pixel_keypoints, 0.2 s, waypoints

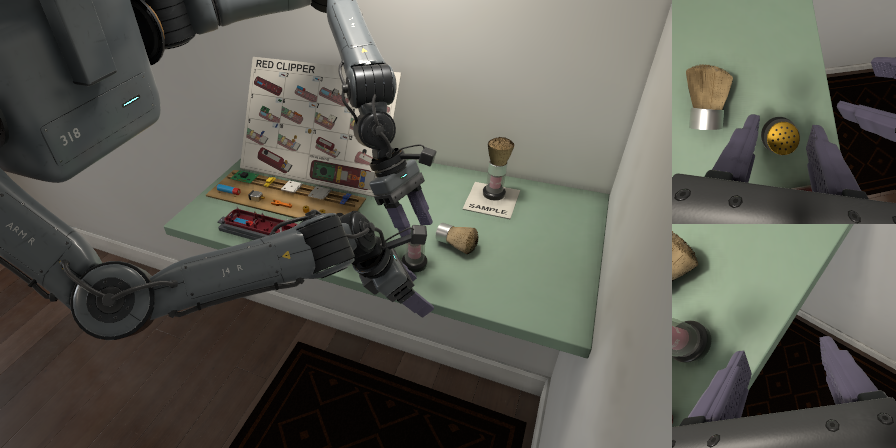R 146 127 923, 61 51 61, 26 59 -76, 70. L 158 4 991, 42 87 26, -69 49 -53, 48. Camera 732, -8 -78 -62

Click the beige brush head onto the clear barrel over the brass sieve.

R542557500 L553402491564497492585472493
